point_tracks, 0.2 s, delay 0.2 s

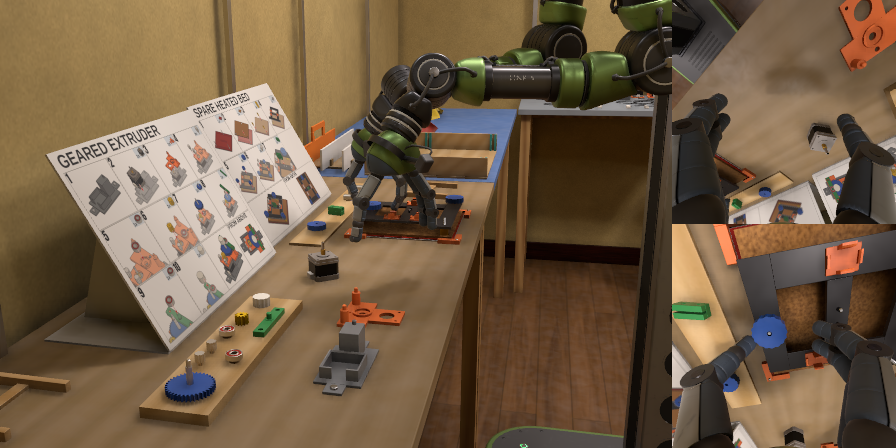R 84 -45 1554, 8 96 26, 94 1 -34, 62, tips 0 -40 146, 12 39 146, -12 39 147. L 92 3 1223, 2 96 28, -87 16 -47, 122, tips 0 70 146, 12 -69 147, -12 -69 147. Base. Camera 444, -2 -96 -28
0: (372.2, 142.5, 1.523)
1: (357.1, 200.6, 1.568)
2: (395.7, 200.8, 1.540)
3: (0.000, -0.040, 0.146)
4: (0.012, 0.039, 0.146)
5: (-0.012, 0.039, 0.147)
10: (392.4, 150.9, 1.189)
11: (354.7, 231.8, 1.189)
12: (428.0, 217.8, 1.256)
13: (0.000, 0.070, 0.146)
14: (0.012, -0.069, 0.147)
15: (-0.012, -0.069, 0.147)
base: (0.000, 0.000, 0.000)

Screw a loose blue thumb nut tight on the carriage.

0: (368.6, 142.4, 1.536)
1: (364.7, 199.8, 1.573)
2: (375.9, 200.3, 1.565)
3: (0.000, -0.003, 0.134)
4: (0.012, 0.009, 0.140)
5: (-0.012, 0.010, 0.140)
10: (392.9, 150.8, 1.189)
11: (355.0, 231.6, 1.189)
12: (428.3, 217.8, 1.256)
